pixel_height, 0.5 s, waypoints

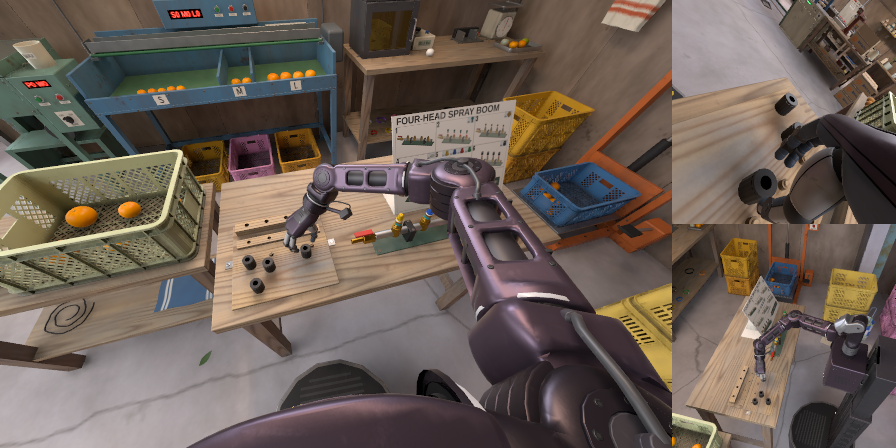R -87 515 333, 0 100 0, -84 0 -54, 38, tips 13 14 104, 20 64 105, 6 65 105, -8 34 55, -18 33 50. Base. Head -9 52. Camera 572, 0 79 61, 100 0 0

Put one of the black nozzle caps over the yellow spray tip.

R304245045500500500499t500500500i500500500m500500500r500500500l500500500 B500500500
